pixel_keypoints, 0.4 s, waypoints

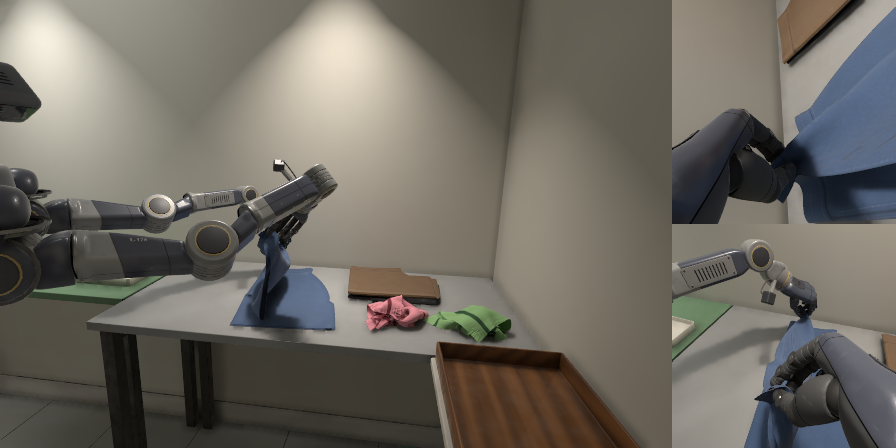R -180 20 1023, -66 73 19, 6 -20 98, 0, tips 15 44 122, 23 58 126, 4 57 126, -12 50 122, -28 52 109. L -214 90 1396, -9 89 45, -97 2 -23, 0, tips 17 -46 121, 16 -62 126, 4 -58 125, -12 -53 122, -28 -54 109. Base. Camera 1259, 2 -98 -21

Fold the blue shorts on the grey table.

R461461500433511500435508500t505530484i496479490m501488495r500500500l500501500 L443492501439535500445534500t503474485i504524490m501509496r500500500l500499500 B500500500
